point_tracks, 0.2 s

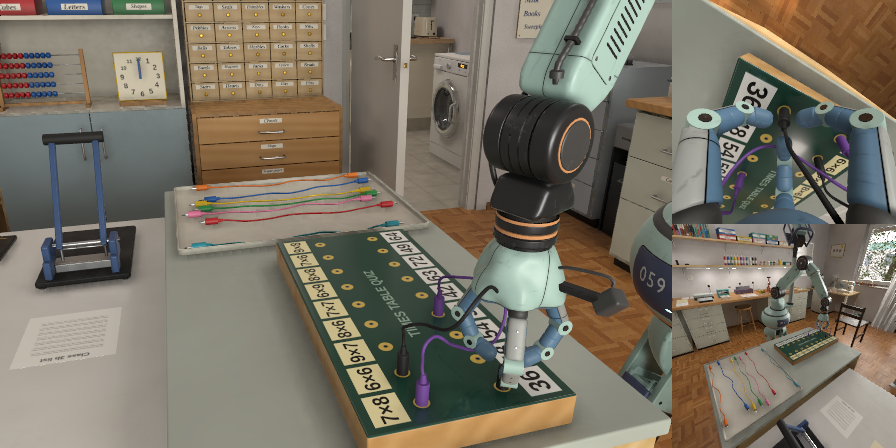R 185 154 613, 0 93 37, -96 10 -25, 28, tips 0 -21 133, 19 11 132, -19 11 132. Base. Camera 436, 0 -93 -37
0: (519.3, 265.8, 0.568)
1: (525.1, 362.4, 0.619)
2: (485.9, 369.4, 0.607)
3: (0.000, -0.021, 0.133)
4: (0.019, 0.011, 0.132)
5: (-0.019, 0.011, 0.132)
base: (0.000, 0.000, 0.000)

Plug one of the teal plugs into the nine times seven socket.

0: (521.7, 245.1, 0.560)
1: (527.4, 344.7, 0.611)
2: (487.7, 351.5, 0.599)
3: (0.000, -0.022, 0.132)
